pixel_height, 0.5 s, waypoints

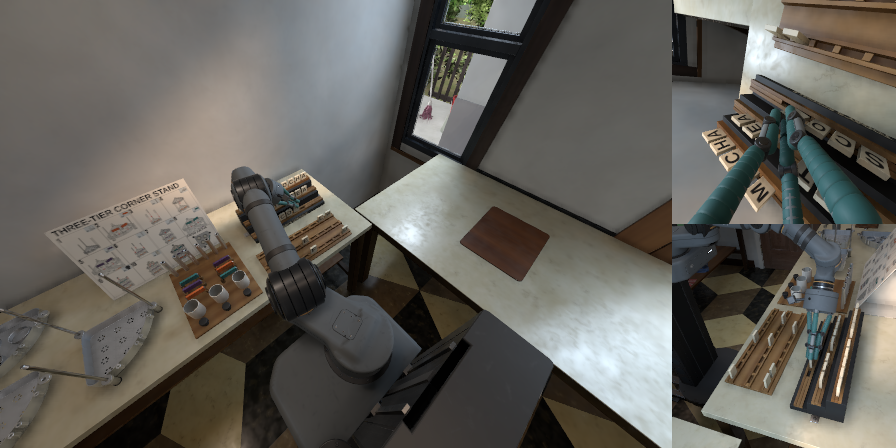R -189 740 757, 48 78 40, 26 31 -91, 11. Base. Camera 820, 0 76 65, 100 0 0

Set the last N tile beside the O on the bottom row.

R294204072506500493498 B500500500
